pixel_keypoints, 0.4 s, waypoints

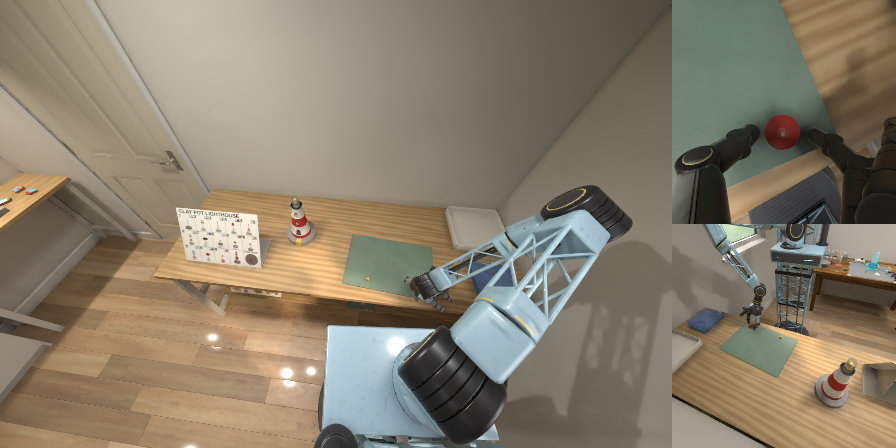R 413 319 1094, 25 32 91, 80 47 -38, 64, tips 0 -45 176, 30 125 157, 0 42 178, -30 122 159. Camera 1085, 0 -63 -78

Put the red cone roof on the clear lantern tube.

R585594501576590498590601503t500507500i500499501m500492500r500502498
